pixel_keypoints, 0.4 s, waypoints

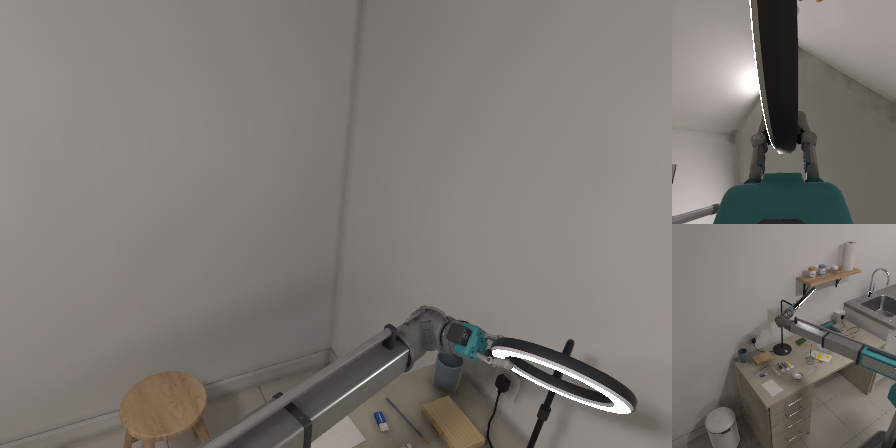R 292 220 826, 54 4 -84, 46 -85 26, 21. Camera 1860, 7 -87 -48

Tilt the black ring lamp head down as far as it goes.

R615676500660730504667706491
